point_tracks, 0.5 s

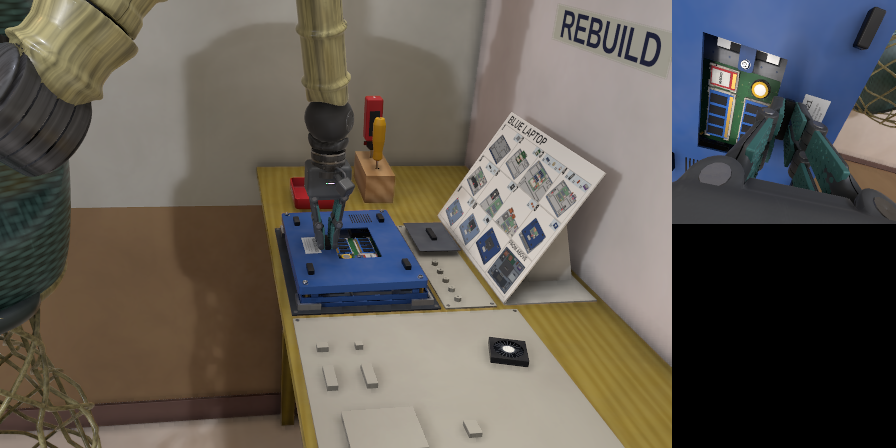R -19 23 1303, -3 91 41, -99 4 -17, 12. Camera 607, 5 -91 -40
0: (326.8, 175.7, 1.254)
1: (333.4, 234.4, 1.305)
2: (317.1, 235.1, 1.300)

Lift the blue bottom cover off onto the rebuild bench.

0: (325.9, 174.2, 1.253)
1: (330.1, 233.1, 1.303)
2: (319.7, 233.7, 1.300)
